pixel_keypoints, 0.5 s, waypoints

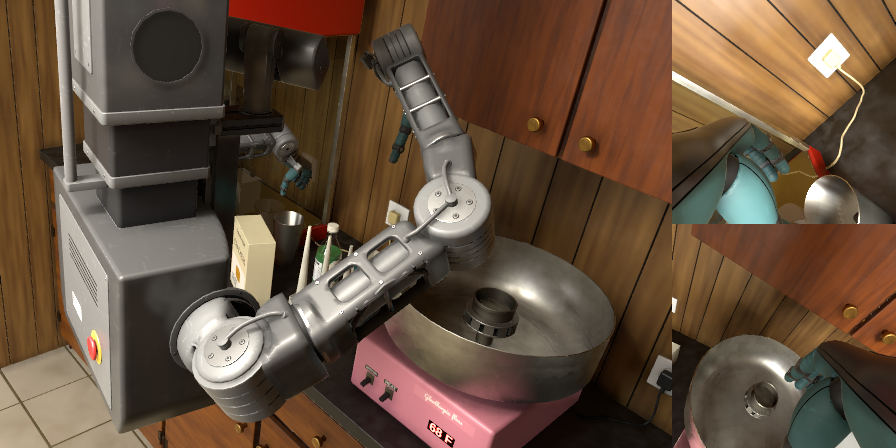R 155 -130 1221, -14 88 46, 83 -15 53, 96, tips 15 -12 123, 21 106 124, 4 106 125, -13 107 122. L -125 -104 1897, -30 72 62, -65 31 -69, 54, tips 15 -12 125, 21 -81 125, 4 -81 125, -13 -82 121. Base. Camera 997, 13 -88 -46

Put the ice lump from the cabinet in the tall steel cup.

R594301500 L467394498448448499464439496t500501500i500499500m500500500r500500500 B500500500
